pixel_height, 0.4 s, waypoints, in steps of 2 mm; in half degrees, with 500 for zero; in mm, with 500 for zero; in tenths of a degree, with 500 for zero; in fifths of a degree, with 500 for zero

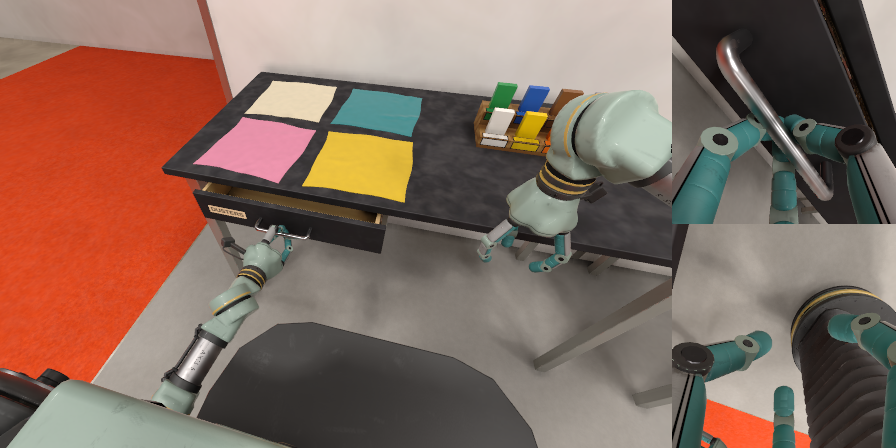R 306 420 304, 0 100 0, -25 0 -97, 56, tips 0 -19 147, 39 22 146, -38 22 147. L -142 583 480, 25 18 95, 4 -98 17, 0, tips 0 7 145, 5 -3 146, -5 -3 146. Base. Head 14 49. Camera 1299, 0 75 66, 100 0 0

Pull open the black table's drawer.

R509249440500500500501t500500500i500500500m500500500 L260271359500500500530t500478485i471517474m528517474 B500500500
